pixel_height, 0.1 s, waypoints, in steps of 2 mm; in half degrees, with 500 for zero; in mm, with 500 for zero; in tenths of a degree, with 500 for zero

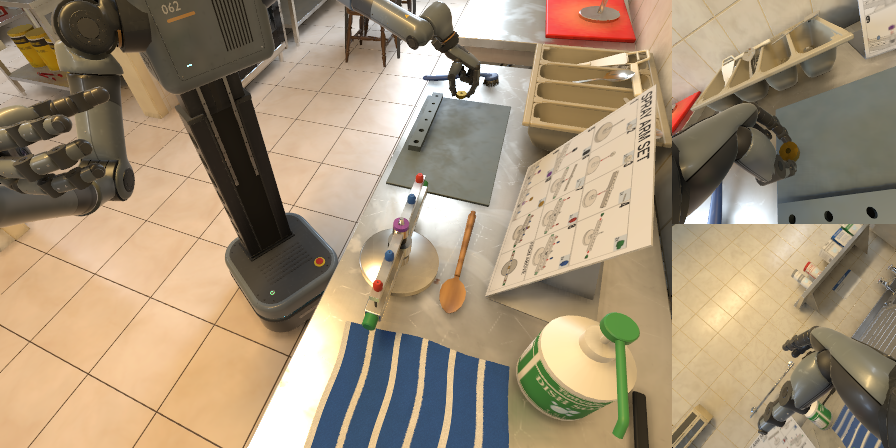R -268 179 310, 94 -11 32, 30 -18 -94, 96, tips 17 -13 122, 29 106 123, 6 107 125, -18 107 121. L 332 613 1017, -5 98 -18, -99 -2 14, 12, tips 16 -27 123, 25 -67 125, 6 -44 64, -13 -42 57. Base. Camera 1529, -7 76 64, 100 9 0

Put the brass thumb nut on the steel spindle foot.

R081115674t500500500 L455103479500515500488t503486496i499514496m500500500r500500500 B500500500
